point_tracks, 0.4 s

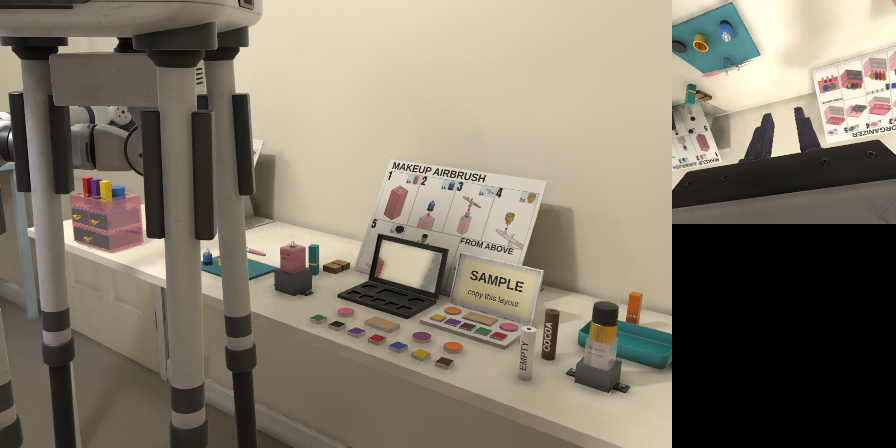R -404 -133 1695, 47 55 68, -73 -19 66, 28. Base. Camera 1364, 1 -96 -27
0: (143.1, 139.9, 1.612)
1: (180.4, 171.5, 1.679)
2: (169.5, 168.9, 1.710)
base: (0.000, 0.000, 0.000)

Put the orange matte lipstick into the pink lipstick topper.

0: (143.2, 139.9, 1.612)
1: (180.5, 171.5, 1.679)
2: (169.6, 168.9, 1.710)
base: (-0.036, -0.077, -0.044)
